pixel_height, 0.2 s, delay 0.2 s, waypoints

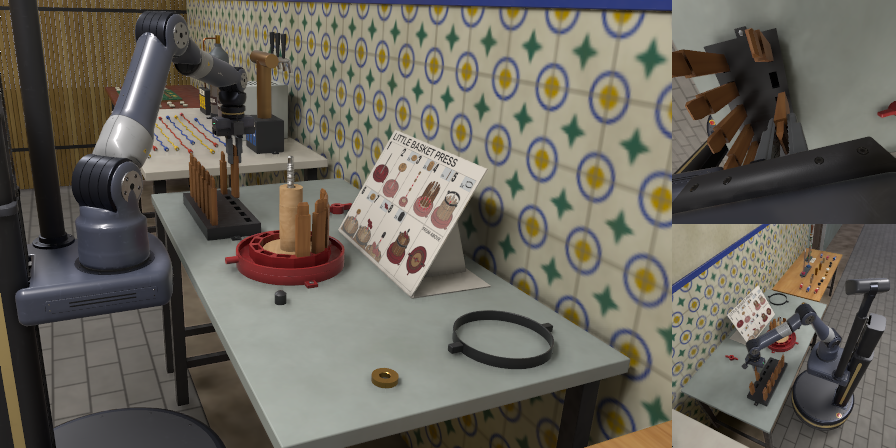R -279 426 1761, 0 100 0, 88 -1 47, 13. Base. Camera 587, 1 33 94, 100 -3 0

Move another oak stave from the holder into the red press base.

R260163176500482500494 B500500500
